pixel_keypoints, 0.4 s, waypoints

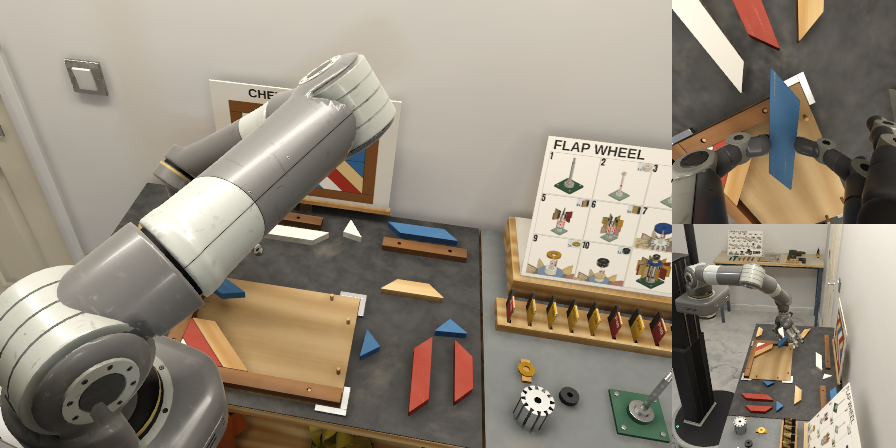R -260 107 1141, 0 70 72, 63 -56 55, 27, tips 0 -27 158, 30 111 167, 0 22 160, -30 110 168. Base. Camera 1794, 3 -73 -69

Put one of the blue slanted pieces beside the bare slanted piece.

R390575435391640443405628434t500502499i500500500m500496498r500501500 B500500500
